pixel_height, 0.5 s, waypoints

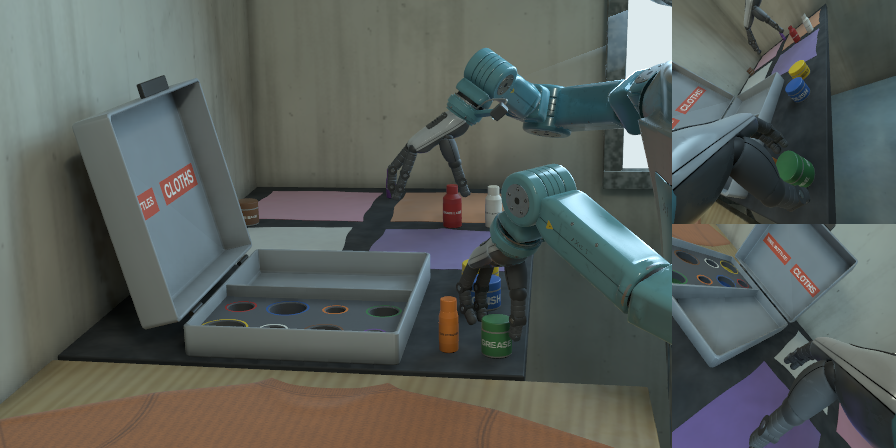R 147 416 1773, 0 100 0, -100 0 -3, 96, tips 15 -12 123, 21 106 124, 4 106 125. L 196 495 1339, 0 100 0, 48 0 -88, 65, tips 15 -7 124, 21 -87 126, 4 -87 125. Base. Camera 540, -1 25 97, 100 3 0

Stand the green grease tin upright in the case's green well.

R429191124 L495321045500500500486t500491500i500506500m500508500
